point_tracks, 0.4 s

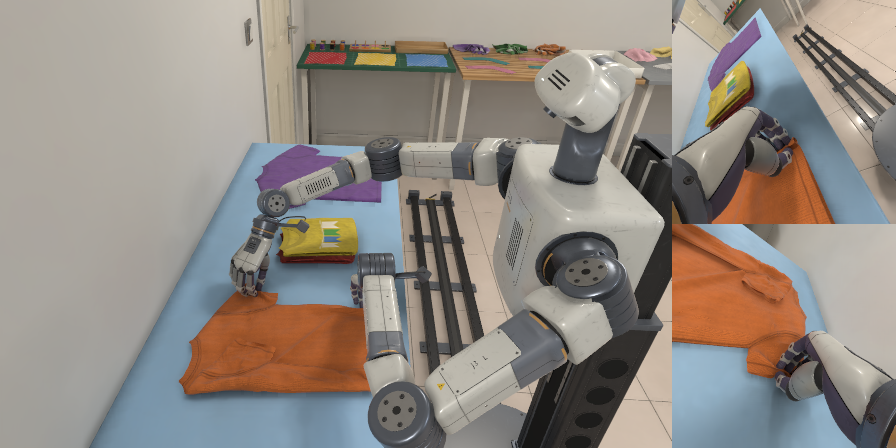R -200 164 1211, -3 86 51, -50 43 -75, 4, tips 16 41 121, 21 59 124, 4 62 124, -13 61 122, -28 63 109. L 92 204 1153, -1 85 52, 2 52 -85, 5, tips 16 -41 121, 21 -60 124, 4 -62 124, -13 -61 122, -28 -63 109. Base. Camera 816, 1 -84 -55
0: (252.4, 248.6, 1.149)
1: (258.3, 285.8, 1.220)
2: (252.3, 290.9, 1.202)
3: (0.016, 0.041, 0.121)
4: (0.021, 0.059, 0.124)
5: (0.004, 0.062, 0.124)
6: (-0.013, 0.061, 0.122)
7: (-0.028, 0.063, 0.109)
10: (375.9, 267.9, 1.090)
11: (373.8, 311.8, 1.142)
12: (372.9, 304.8, 1.164)
13: (0.016, -0.041, 0.121)
14: (0.021, -0.060, 0.124)
15: (0.004, -0.062, 0.124)
16: (-0.013, -0.061, 0.122)
17: (-0.028, -0.063, 0.109)
base: (0.000, 0.000, 0.000)

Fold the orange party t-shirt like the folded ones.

0: (251.7, 249.3, 1.147)
1: (257.1, 287.0, 1.216)
2: (252.1, 291.3, 1.201)
3: (0.016, 0.044, 0.120)
4: (0.021, 0.056, 0.123)
5: (0.004, 0.061, 0.124)
6: (-0.013, 0.059, 0.122)
7: (-0.028, 0.061, 0.109)
10: (376.0, 269.2, 1.088)
11: (373.8, 312.6, 1.142)
12: (373.1, 306.9, 1.159)
13: (0.016, -0.045, 0.120)
14: (0.021, -0.056, 0.123)
15: (0.004, -0.059, 0.124)
16: (-0.013, -0.058, 0.122)
17: (-0.028, -0.060, 0.109)
